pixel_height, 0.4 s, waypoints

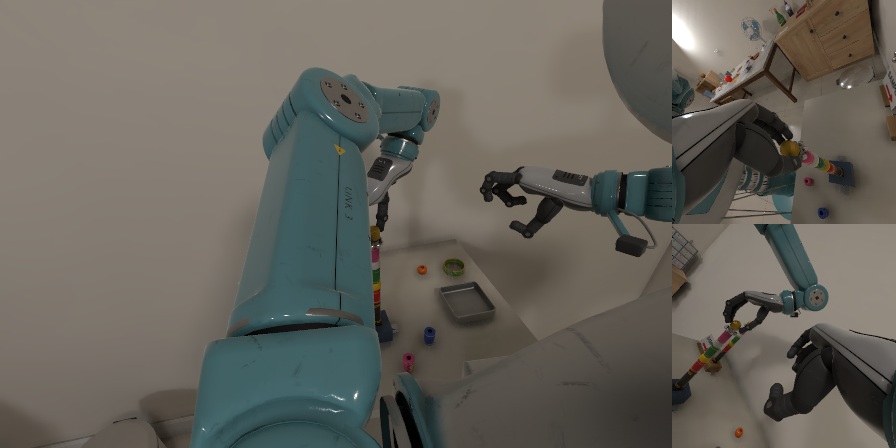R 247 323 487, -47 79 40, -61 -62 50, 30, tips 16 16 107, 16 78 107, 6 44 74. L 36 351 505, 0 100 0, 68 0 74, 28, tips 16 -26 125, 24 -68 125, 7 -68 126. Base. Camera 635, -5 55 84, 100 9 0

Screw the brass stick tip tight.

R496214312500500500499t500500500i500500500m500500499 L371230284501500500477t500496500i500509500m500504500 B499500500
